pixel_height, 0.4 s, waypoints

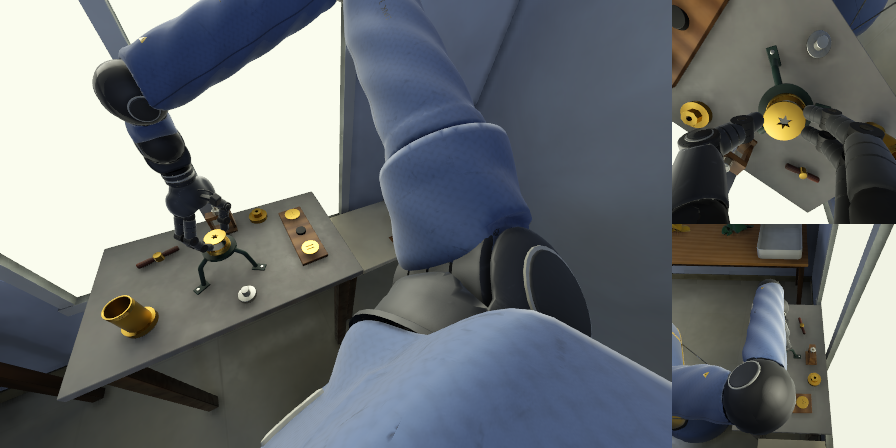R -337 461 414, 1 100 -1, -39 -1 -92, 50, tips 0 -38 176, 15 34 178, -15 35 178. Base. Camera 605, 0 71 70, 100 0 0

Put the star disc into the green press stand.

R213235138500500501485t500507499i500496499m500495499 B500500500
